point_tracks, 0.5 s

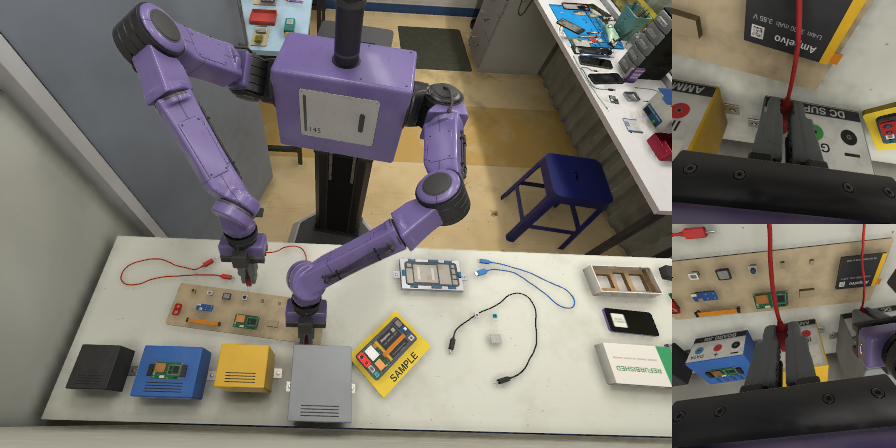R -208 125 790, -5 75 65, 100 4 3, 11. L -75 292 843, -5 81 58, 100 4 3, 11. Base. Camera 931, 4 -51 -86
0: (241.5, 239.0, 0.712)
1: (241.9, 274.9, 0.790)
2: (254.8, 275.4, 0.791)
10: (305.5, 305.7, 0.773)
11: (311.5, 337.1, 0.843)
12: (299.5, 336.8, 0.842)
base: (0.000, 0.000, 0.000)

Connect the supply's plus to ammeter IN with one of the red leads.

0: (241.5, 239.1, 0.712)
1: (244.1, 275.0, 0.790)
2: (252.5, 275.3, 0.791)
10: (305.3, 307.9, 0.771)
11: (309.2, 339.2, 0.841)
12: (301.4, 339.0, 0.840)
